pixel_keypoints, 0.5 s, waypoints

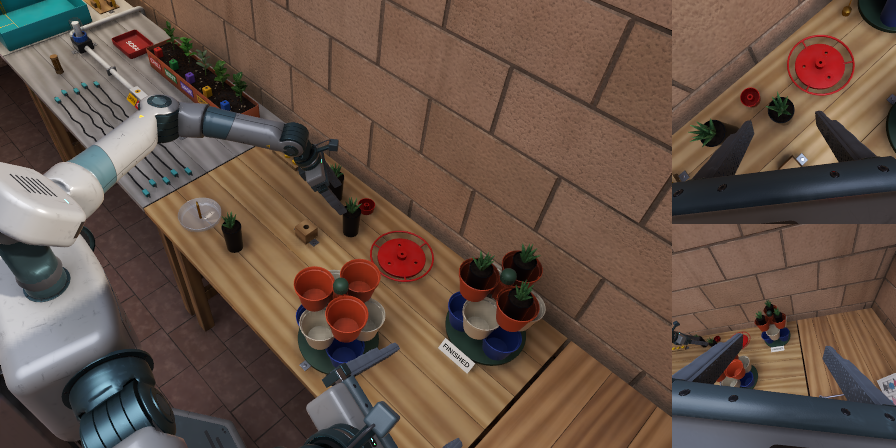R 106 225 707, 56 -8 82, 53 80 -29, 128. L 8 -80 1604, 45 53 72, 14 75 -64, 99. Base. Camera 1340, 2 -65 -76

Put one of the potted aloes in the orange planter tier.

R533814500549685500615838500 L482421504506478505498434504 B500500500
